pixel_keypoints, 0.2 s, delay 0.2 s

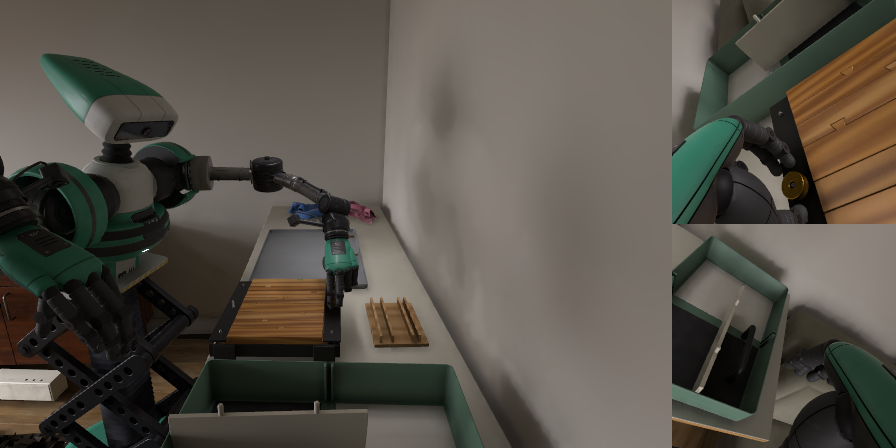R -298 129 481, -1 95 30, 98 7 -18, 96, tips 15 -12 123, 21 106 124, 4 106 125, -13 107 122, -28 104 102. L -6 174 958, 1 96 29, -12 -29 95, 36, tips 15 -21 124, 24 -73 126, 6 -72 125, -10 -40 66, -22 -40 59. Base. Camera 566, 0 -95 -30

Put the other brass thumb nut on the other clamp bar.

Rt500500500i500500500r500500500 L498510526497572528500588522t500500500i500500500m500500500r500500500l501501501 B500500500
